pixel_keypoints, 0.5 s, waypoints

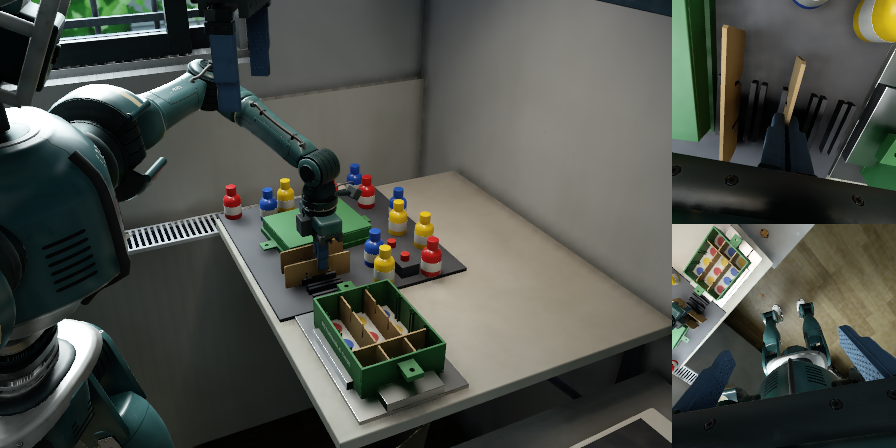R -93 -148 640, 1 87 49, -13 49 -86, 110. L -30 77 1255, 1 87 50, 41 45 -79, 2. Base. Camera 1597, -1 -87 -49

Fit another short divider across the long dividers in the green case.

L485450473488533476485527473 B500500500
